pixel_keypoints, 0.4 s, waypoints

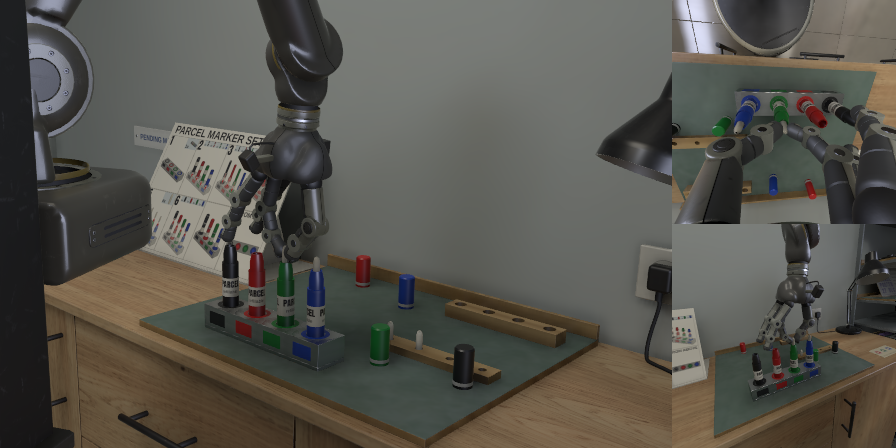R -72 31 1197, -10 95 30, -73 -28 63, 2, tips 0 -13 174, 30 95 176, 0 12 177, -30 99 175. Base. Camera 480, 2 -97 -23

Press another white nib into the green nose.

R457422502454543503446538501t500536478i500500500m500448460r500500500 B500500500
